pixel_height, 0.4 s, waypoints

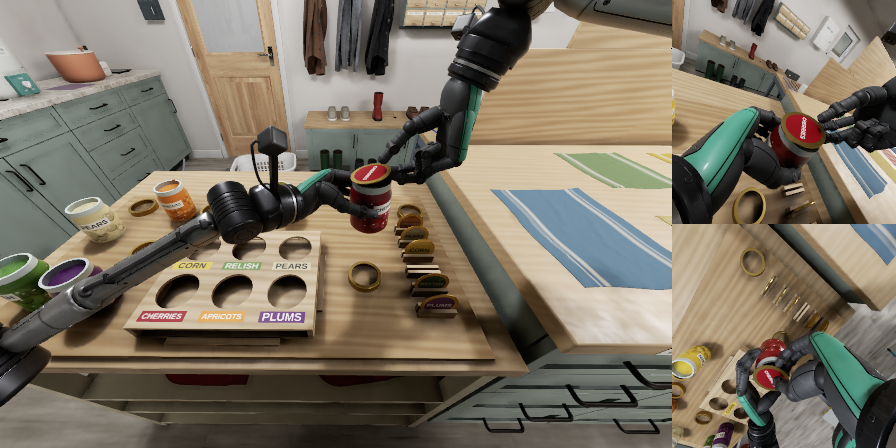R 88 168 331, -82 57 1, 57 82 -4, 13, tips 16 33 124, 24 60 125, 6 60 125, -10 42 59, -21 40 54. L 58 235 329, 93 36 0, 0 1 -100, 65, tips 15 -9 124, 21 -88 125, 3 -89 125, -13 -87 122, -28 -83 109. Base. Head 0 30. Camera 433, 0 67 75, 100 0 0

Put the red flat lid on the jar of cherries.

R402165263500500500501t499501500i500501500m500501500r500499505l500500503 L367198200500500500485t504456488i499525497m501514498r501506500 B500500500
